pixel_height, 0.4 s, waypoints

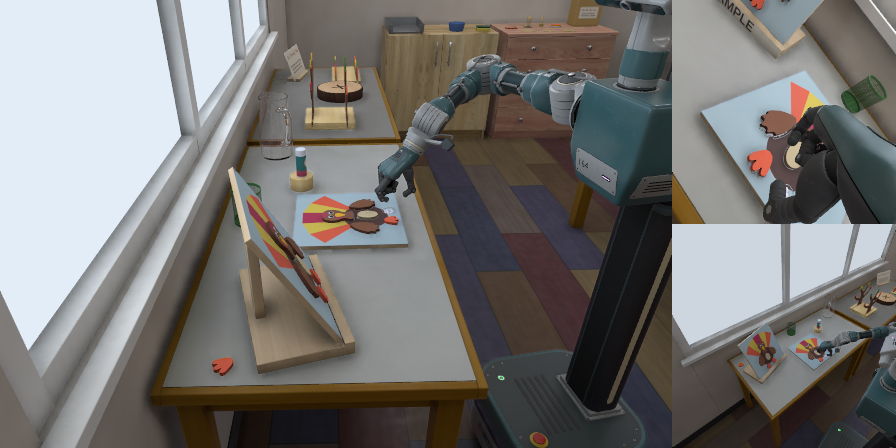R 148 612 1141, 1 100 0, -90 1 -44, 28, tips 16 17 106, 16 76 108, 6 44 74, -10 39 65, -22 39 59. Base. Camera 685, -1 51 86, 100 1 0

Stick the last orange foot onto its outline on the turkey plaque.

R394194086501591501501t500500501i500499500m500500500r500500500l501500500 B500500500
